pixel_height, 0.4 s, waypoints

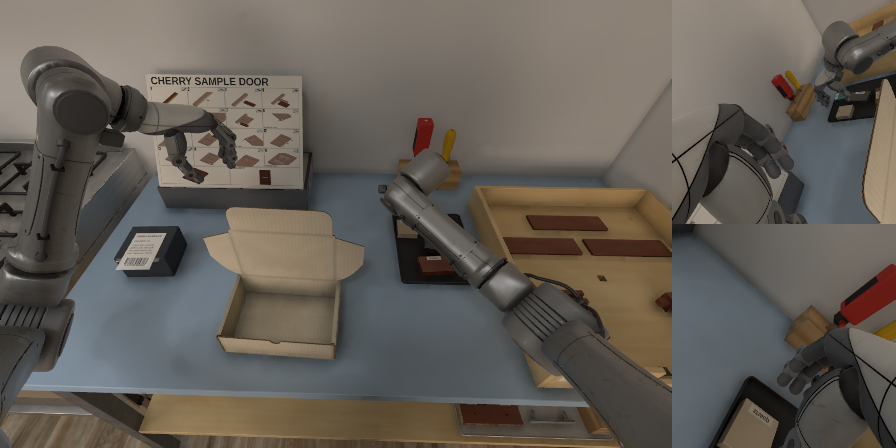R 196 590 644, 11 99 0, 8 -1 100, 66, tips 12 10 134, 25 91 135, 7 92 135, -11 92 131. L -225 345 493, 13 99 11, -75 17 -64, 45, tips 14 -20 134, 25 -81 135, 6 -81 135, -11 -82 131. Base. Camera 670, 0 70 71, 100 0 0

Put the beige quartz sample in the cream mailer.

R403225021500500500507t499496500i500503500m500503500r500503500 L212167324500500500499t500500500i500500500r500500500 B500500500
